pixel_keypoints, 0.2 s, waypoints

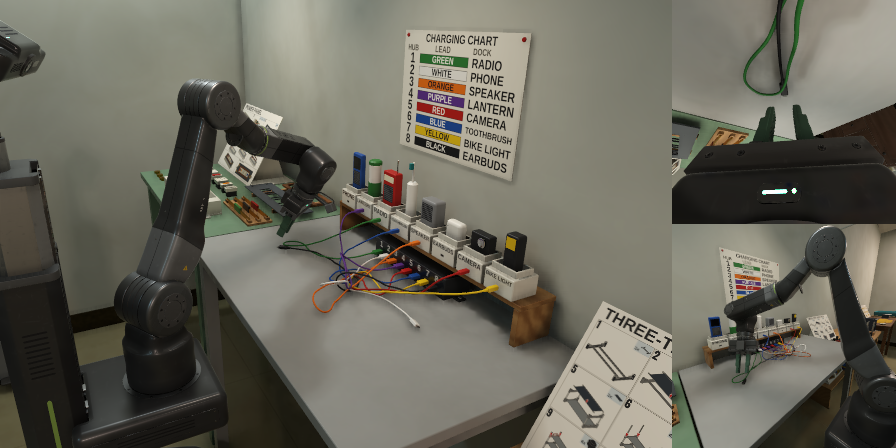R -148 17 1505, -46 77 45, -32 33 -89, 25. Base. Camera 610, 1 -93 -36

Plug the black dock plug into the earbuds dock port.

R463460501448506498443512504 B500500500
